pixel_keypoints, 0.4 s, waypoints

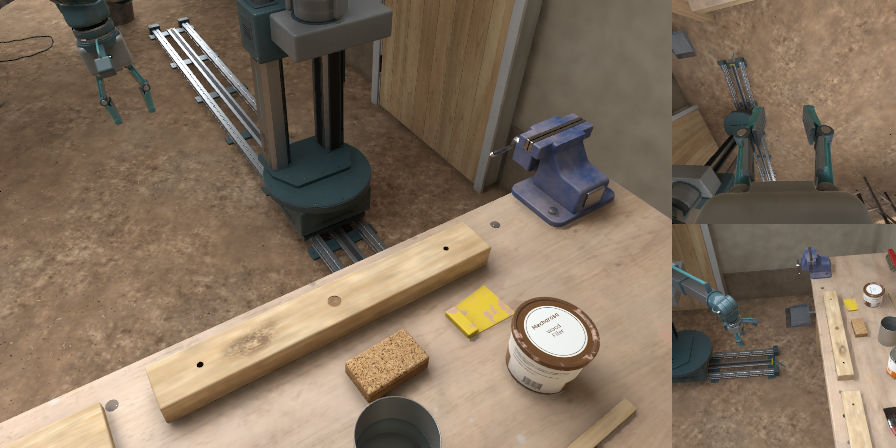R -366 -206 966, 16 72 67, -90 39 -20, 49. Camera 879, -1 -71 -70

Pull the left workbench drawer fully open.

R336315576393379531364407559
